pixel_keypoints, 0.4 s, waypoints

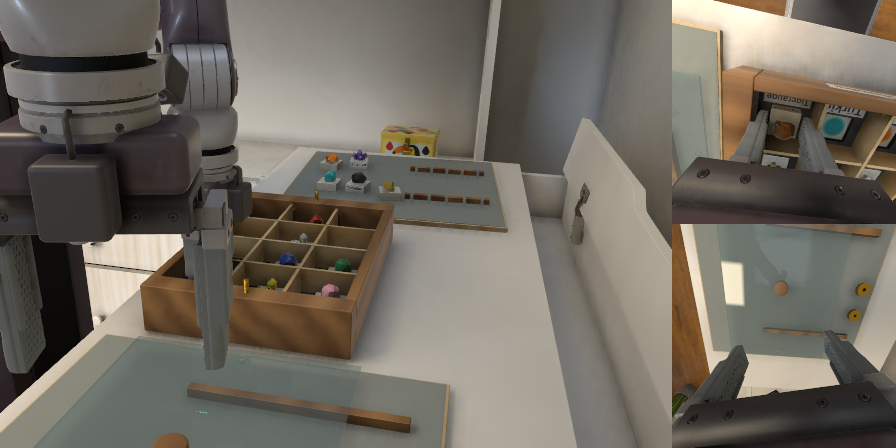R -120 65 346, -2 93 37, 100 0 6, 94. L -141 62 701, -2 93 36, 22 -35 91, 40. Base. Camera 361, 2 -93 -37

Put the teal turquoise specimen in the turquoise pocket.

R261352503183670501389663505 L370346478387490481365519480 B500500500
